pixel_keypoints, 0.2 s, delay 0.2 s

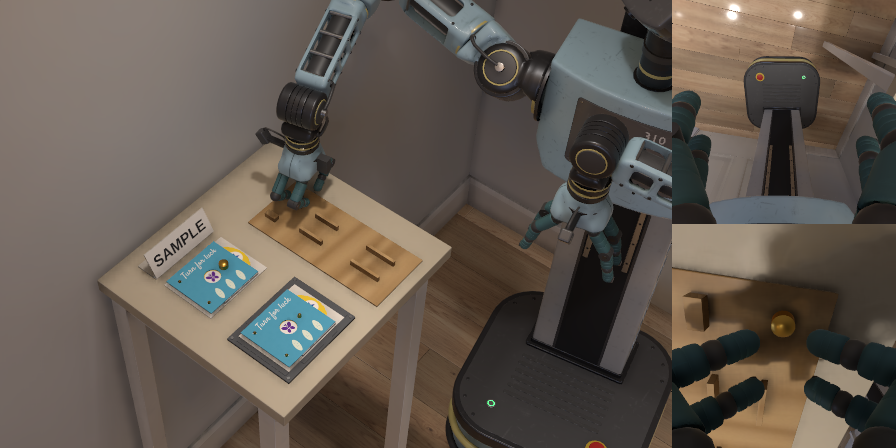R -60 -49 2008, -2 66 75, 50 -65 58, 26, tips 19 -22 110, 19 21 109, -19 21 109, -19 -21 109. L 355 39 1692, -2 66 75, -88 -37 30, 112, tips 19 66 131, 19 -66 131, -19 -66 131, -19 66 131. Base. Camera 1496, 2 -66 -75

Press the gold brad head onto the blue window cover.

R466396506459479505474452506t500500500i500500500m500500500r500500500
